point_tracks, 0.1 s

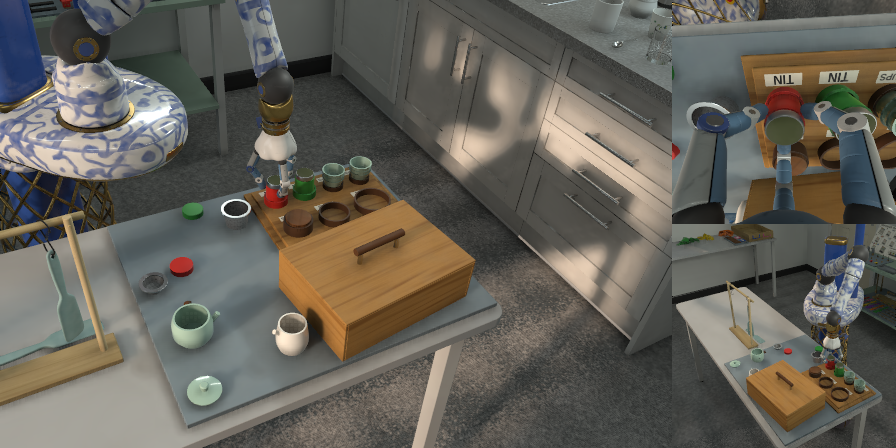R -137 -89 1491, -6 77 64, 100 9 -2, 41, tips 0 -29 147, 26 15 146, -24 14 147. Base. Camera 979, 6 -76 -64
0: (274.9, 139.3, 1.414)
1: (261.6, 182.7, 1.492)
2: (288.3, 185.2, 1.490)
3: (0.000, -0.029, 0.147)
4: (0.026, 0.015, 0.146)
5: (-0.024, 0.014, 0.147)
base: (0.000, 0.000, 0.000)

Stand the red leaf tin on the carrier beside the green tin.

0: (274.9, 139.7, 1.415)
1: (261.2, 183.0, 1.492)
2: (288.9, 185.6, 1.491)
3: (0.000, -0.031, 0.147)
4: (0.027, 0.016, 0.146)
5: (-0.025, 0.015, 0.147)
